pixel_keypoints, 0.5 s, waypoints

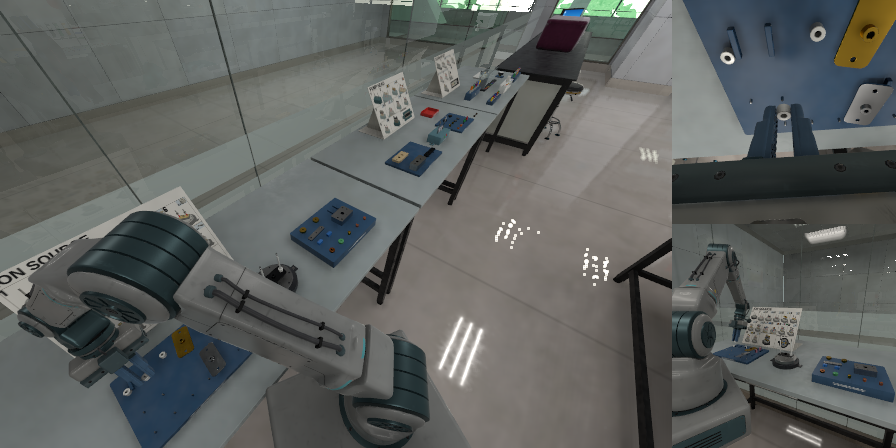R -427 336 541, 28 82 50, 62 -55 56, 13. Base. Camera 699, 0 -71 -71

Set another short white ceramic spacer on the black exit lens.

R349556618373615610382604601 B500500500
